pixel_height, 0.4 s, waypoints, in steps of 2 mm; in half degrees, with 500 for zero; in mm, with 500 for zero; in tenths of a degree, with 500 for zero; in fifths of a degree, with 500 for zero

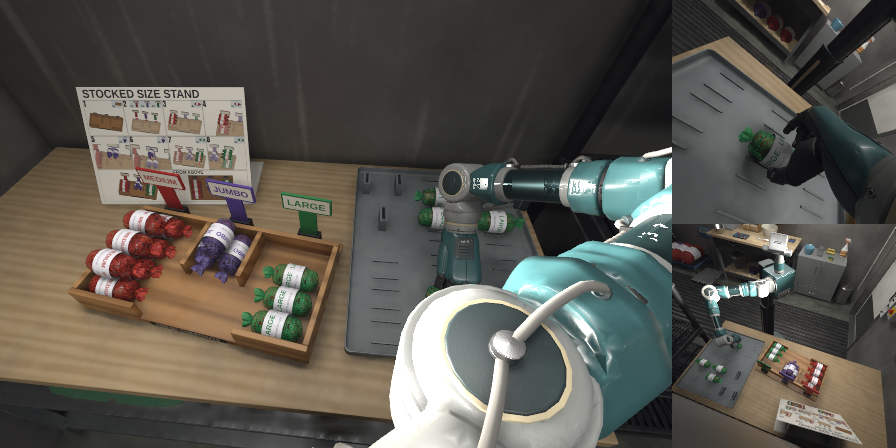R 241 591 348, 1 100 0, -7 0 -100, 40, tips 15 9 125, 15 85 126, 6 44 74, -10 40 66, -21 39 59. Base. Head -55 48. Camera 1473, 0 75 67, 100 0 0

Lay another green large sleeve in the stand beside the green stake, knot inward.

R452294431500500500495t500503500i500496500m500499500r500500500l500500500 B500500500 E500500
